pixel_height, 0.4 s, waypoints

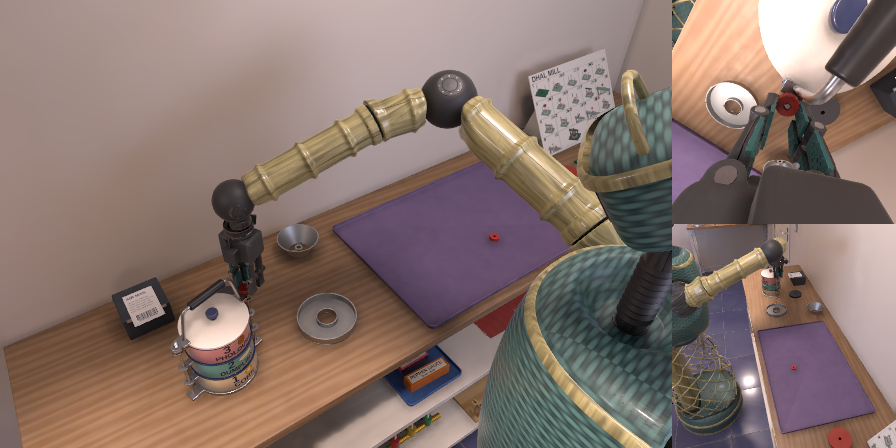R -224 881 848, 0 100 0, -89 0 46, 26. Base. Camera 1087, -2 65 76, 100 3 0

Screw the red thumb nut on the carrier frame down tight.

R251283207500596499474 B500500500
